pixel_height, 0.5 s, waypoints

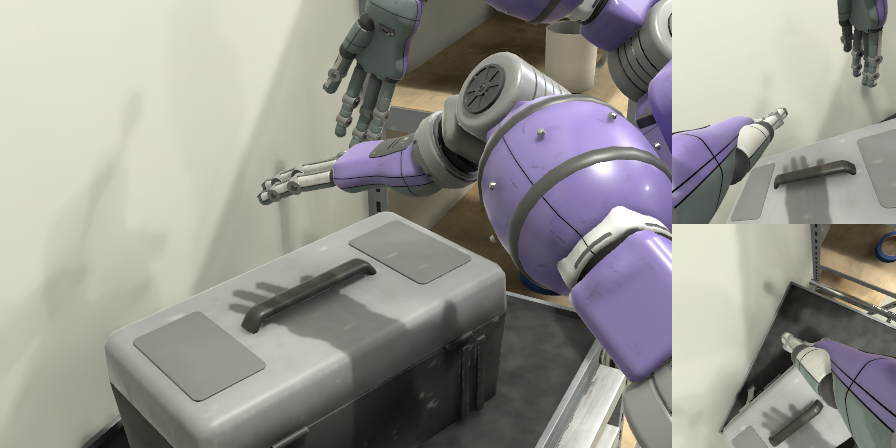R -35 337 913, -68 43 -60, 12 87 49, 28, tips 55 104 75, 26 141 100, 5 153 102, -17 145 98. L 6 417 733, -18 97 18, 85 25 -46, 28, tips 56 -104 74, 26 -141 100, 5 -154 102, -18 -145 98. Camera 695, -3 48 88, 100 6 0

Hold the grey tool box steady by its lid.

R298099328453593478500t500500500i500503496m500500500r500500500 L395253222505531511500t499500500i500497496m500501501r500500500
